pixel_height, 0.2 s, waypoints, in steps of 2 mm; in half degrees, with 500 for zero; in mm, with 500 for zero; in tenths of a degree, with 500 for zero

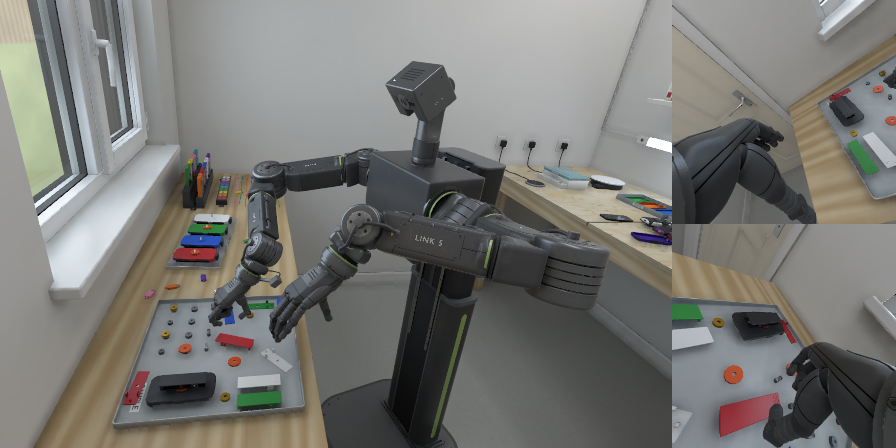R -208 645 781, 1 100 1, -82 1 -57, 26, tips 13 12 90, 13 66 91, 5 37 62, -8 34 55, -18 33 50. L -22 443 549, 0 100 0, 90 0 43, 81, tips 13 10 103, 18 -89 104, 3 -90 105, -11 -90 102, -24 -88 86. Base. Camera 1525, 3 42 91, 100 -8 0

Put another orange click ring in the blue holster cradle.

R234348423499490501500t500500500i500499500m500500500l500500500 L301322541500500500500 B500500500
